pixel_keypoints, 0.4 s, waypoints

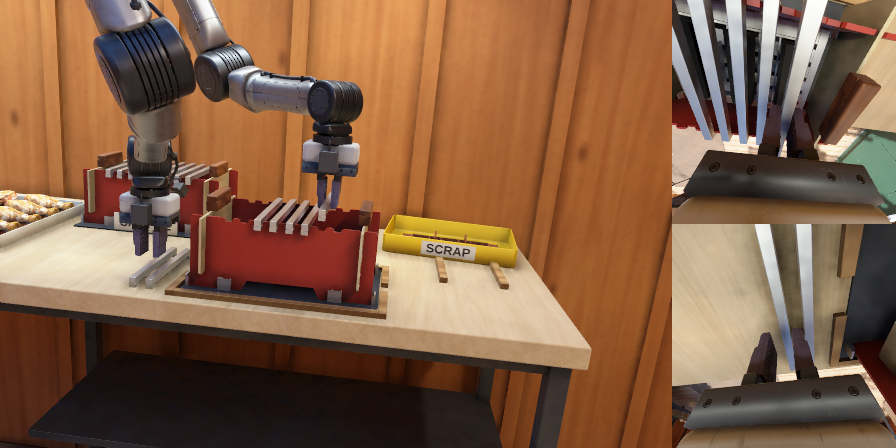R -346 45 1061, -7 97 24, 99 9 -9, 22. L -14 -42 1018, -7 97 24, 99 10 -9, 11. Base. Camera 1219, 7 -97 -25

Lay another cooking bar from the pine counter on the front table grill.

R317456505306548505328551505 L495379505498479505484477504 B500500500
